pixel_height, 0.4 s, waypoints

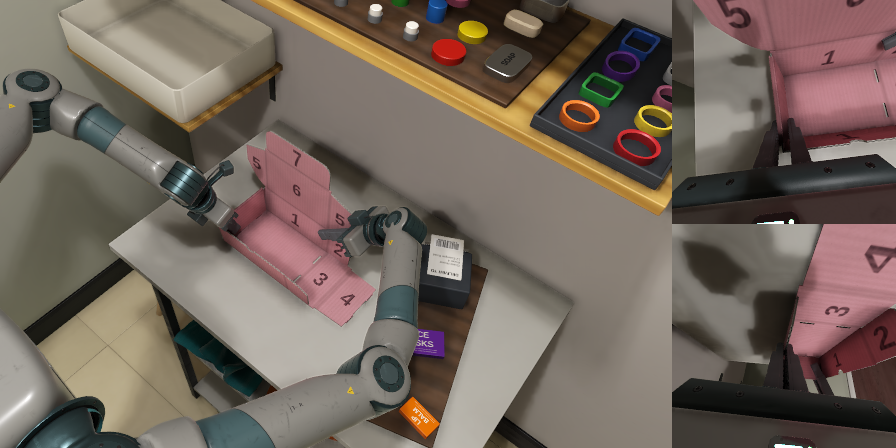R 36 1079 822, -59 67 45, -63 -4 -77, 4. L -192 1100 852, 24 91 32, 77 2 -63, 15. Base. Camera 1142, 4 78 62, 100 -6 0

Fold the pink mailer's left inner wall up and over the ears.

R322233057503499498496 L232221051486504515537 B500500499
